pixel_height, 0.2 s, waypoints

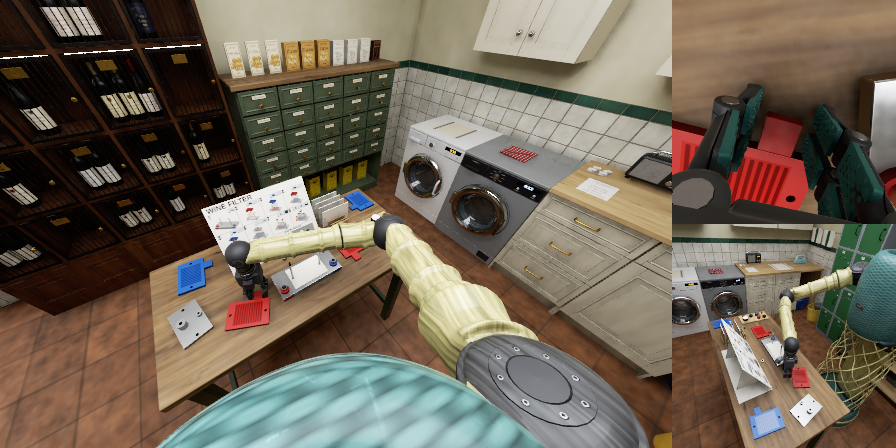R -304 797 438, 0 100 0, 99 0 17, 47. Base. Camera 817, 0 70 71, 100 0 0

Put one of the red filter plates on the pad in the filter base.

R257290020499500501477 B500500500
